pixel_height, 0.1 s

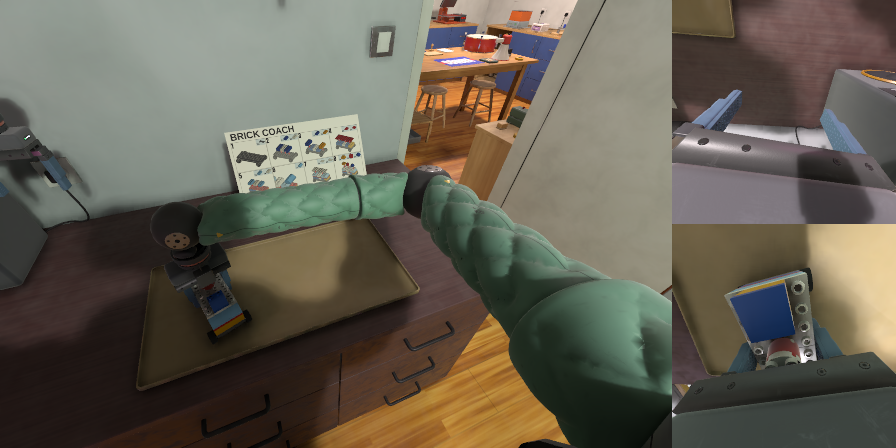R -283 551 379, 0 100 0, 78 0 63, 63. L -651 345 505, 0 100 0, -98 0 -21, 110. Camera 607, 0 66 75, 100 -1 0

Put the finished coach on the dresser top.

R211292055500500500490 L032186262
